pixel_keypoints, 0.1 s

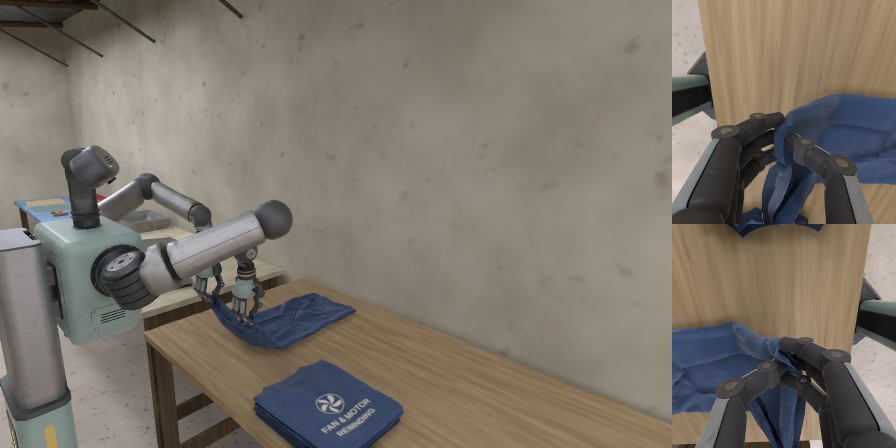R -286 312 1376, 0 97 25, -69 18 -70, 0, tips 0 -3 141, 23 4 144, 0 14 147, -23 2 143. L -460 269 1541, 0 97 24, 70 -17 69, 4, tips 0 8 142, 23 -9 144, 0 -14 146, -23 -9 145. Base. Camera 804, 1 -97 -24

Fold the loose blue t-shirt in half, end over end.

R416578507421626509416629509t500511495i500497499m500487496r500499500 L378551507382596506379597511t500489494i500504498m500510497r500504498
